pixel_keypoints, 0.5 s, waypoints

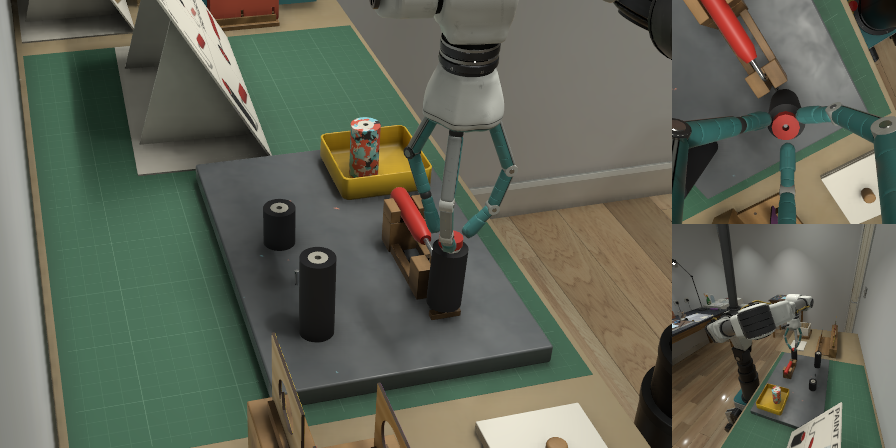R 125 9 1230, -3 83 56, 70 42 -58, 29, tips 0 -21 199, 21 7 199, -15 13 199. Camera 831, 2 -83 -56

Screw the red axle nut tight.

R649243476587382469652430446t500478500i516514500m479508500
